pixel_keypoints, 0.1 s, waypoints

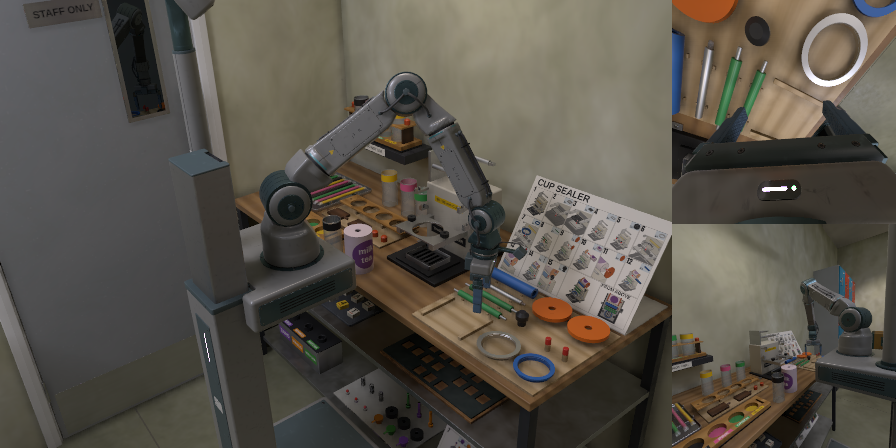R 374 183 1626, 5 89 45, -38 44 -81, 110. Base. Camera 1785, -7 -89 -46

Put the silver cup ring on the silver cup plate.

R651560485652600487646643484 B500500500
